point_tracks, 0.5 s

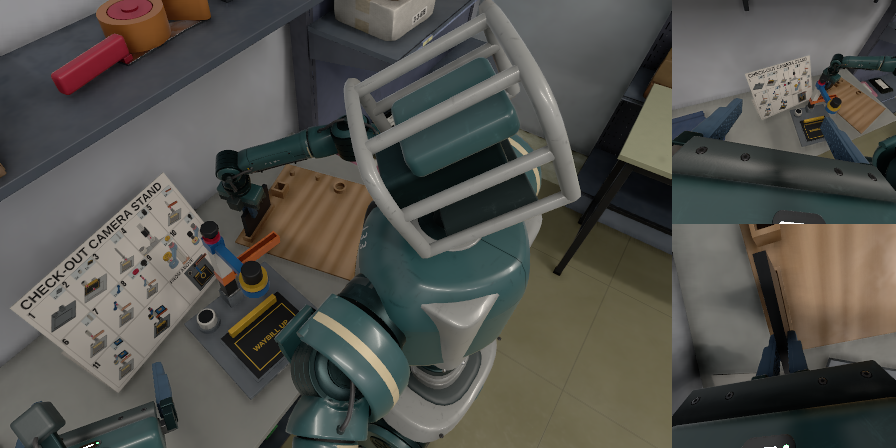R -234 -33 1243, 7 49 87, 93 28 -24, 12. L -256 186 496, -42 -28 87, 90 -24 36, 110. Base. Camera 1039, -1 -62 -78
0: (237.9, 186.4, 1.138)
1: (244.1, 209.4, 1.246)
2: (254.4, 212.5, 1.239)
10: (96.1, 477.7, 0.392)
11: (162.1, 372.5, 0.519)
12: (32.3, 417.2, 0.473)
base: (0.000, 0.000, 0.000)

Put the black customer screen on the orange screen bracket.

0: (234.5, 171.3, 1.092)
1: (241.2, 196.9, 1.199)
2: (250.9, 199.1, 1.194)
10: (96.3, 477.9, 0.392)
11: (162.2, 372.6, 0.519)
12: (32.4, 417.3, 0.473)
